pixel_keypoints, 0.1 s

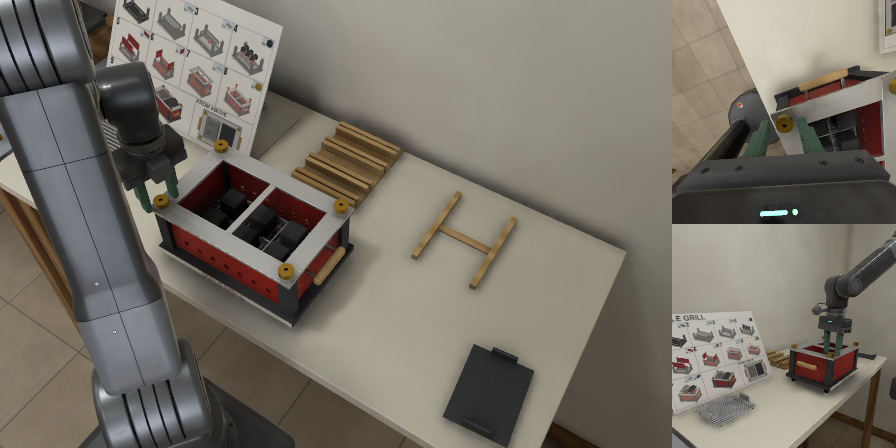R -296 -45 1084, -2 63 78, 74 -51 43, 40. Base. Camera 984, 2 -63 -78

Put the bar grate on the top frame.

R304358494305452493333423495 B500500500
